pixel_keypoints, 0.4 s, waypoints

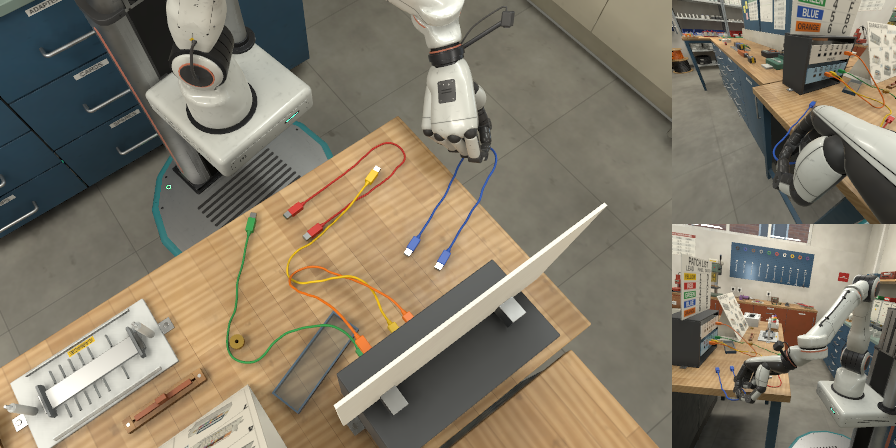R 298 -151 1078, 53 47 71, -26 88 -39, 0, tips 25 56 155, 26 73 158, 10 64 89, -15 61 79, -31 59 72. Base. Camera 955, -4 -40 -91

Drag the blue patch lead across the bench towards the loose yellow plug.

R600324515623368517623380517t502520489i504481487m500499500r500500500l501500501 B500500500
